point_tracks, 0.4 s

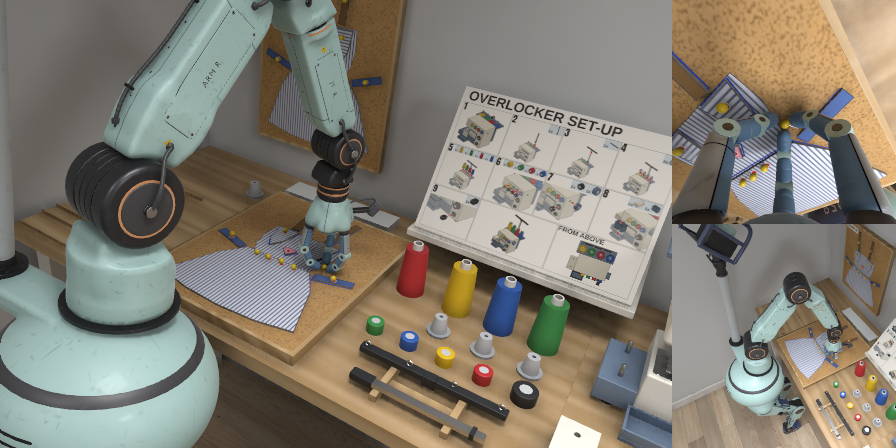R -22 77 1189, -10 87 49, -21 46 -86, 17, tips 0 -17 146, 14 8 146, -14 9 147. Base. Camera 668, 9 -87 -49
0: (329.7, 208.5, 1.131)
1: (325.9, 256.8, 1.205)
2: (321.8, 266.5, 1.173)
3: (0.000, -0.017, 0.146)
4: (0.014, 0.008, 0.146)
5: (-0.014, 0.009, 0.147)
base: (0.000, 0.000, 0.000)

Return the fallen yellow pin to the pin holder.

0: (329.7, 209.2, 1.132)
1: (325.9, 257.4, 1.206)
2: (321.8, 267.1, 1.174)
4: (0.015, 0.009, 0.146)
5: (-0.015, 0.009, 0.147)
